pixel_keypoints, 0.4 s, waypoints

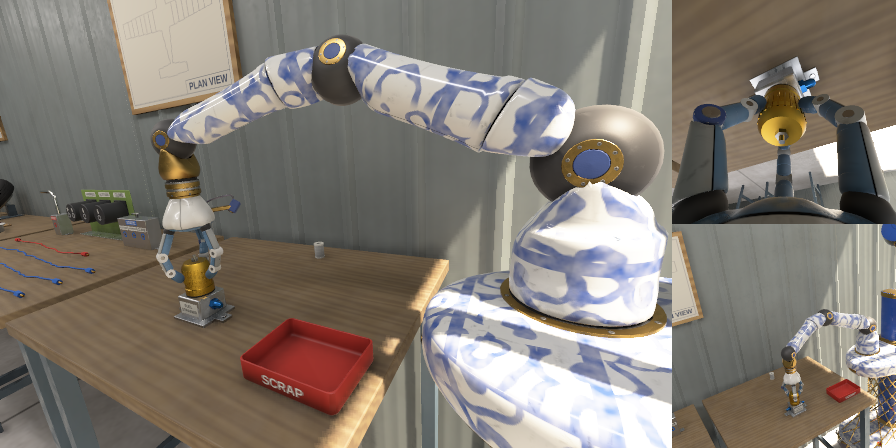R -272 92 634, 8 97 24, 10 23 -97, 46, tips 0 -31 146, 24 14 146, -31 18 146. Base. Camera 1171, -8 -97 -25

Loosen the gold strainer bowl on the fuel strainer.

R352478504355563476371568534t500533483i461479472m540474474 B500500500
